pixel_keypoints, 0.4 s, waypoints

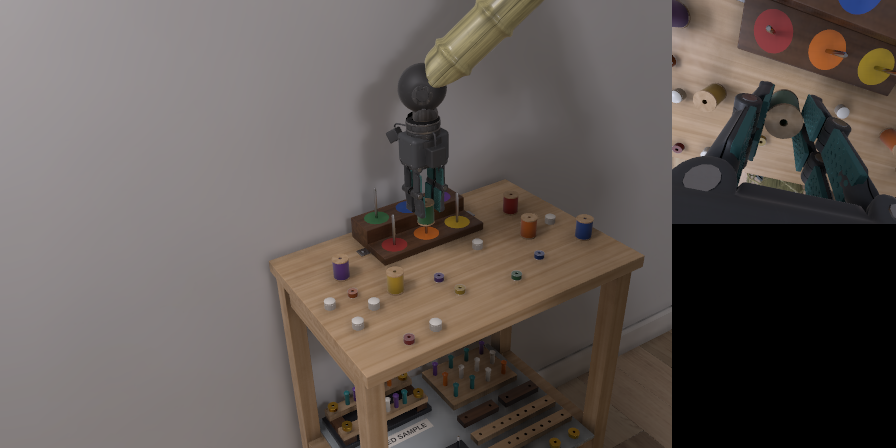R 174 -43 1316, 9 86 50, 88 -30 37, 31. Base. Camera 776, -8 -86 -50

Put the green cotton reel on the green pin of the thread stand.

R533322553527409552546401550 B500500500
